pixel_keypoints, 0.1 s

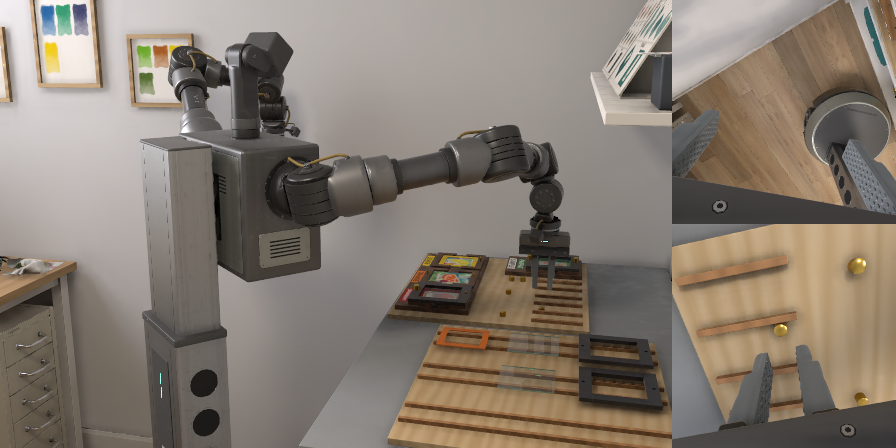R 478 137 1835, 1 97 24, -97 -4 24, 22. L -182 -136 2360, 1 97 23, 52 19 -83, 110. Base. Camera 650, -1 -97 -23

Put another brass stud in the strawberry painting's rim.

R706520500 L437371500
